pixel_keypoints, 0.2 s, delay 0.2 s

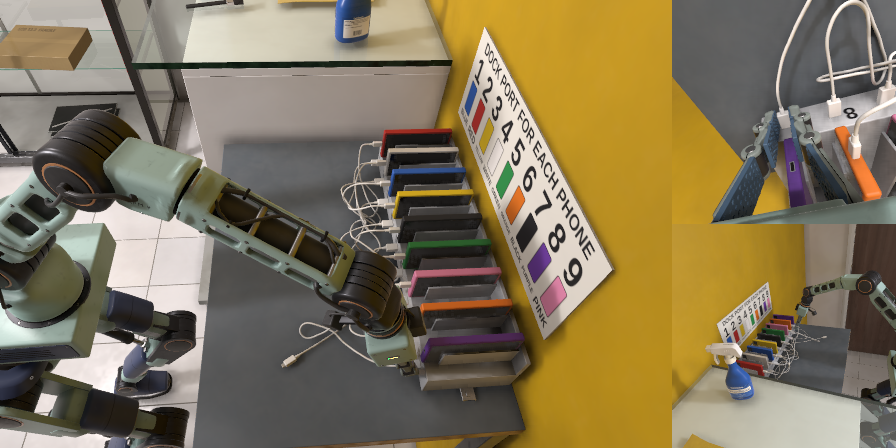R 123 234 777, 31 56 76, -8 -79 61, 15. Base. Camera 802, 4 -61 -79

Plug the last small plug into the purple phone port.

R555663501574723495568681506
